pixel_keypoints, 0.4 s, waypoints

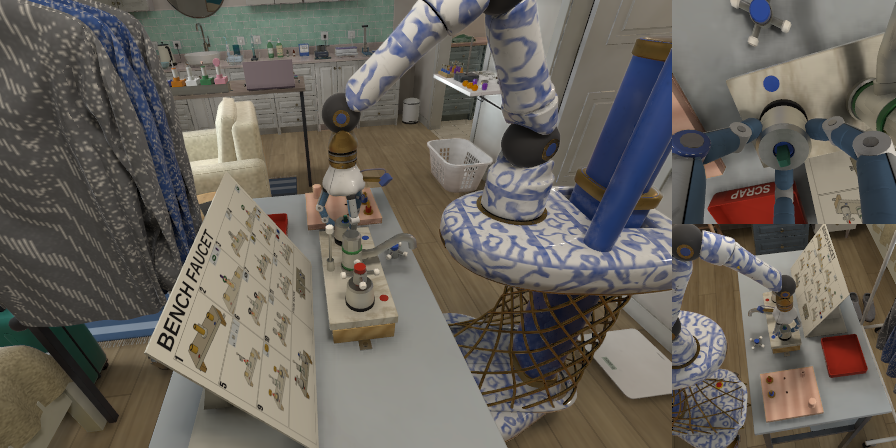R 22 -2 773, 5 83 55, -64 45 -63, 44, tips 0 -30 147, 26 15 147, -26 15 146. Base. Camera 536, -4 -83 -56

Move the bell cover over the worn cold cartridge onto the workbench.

R508374447517446445502459460t500509497i489493496m509495497 B500500500
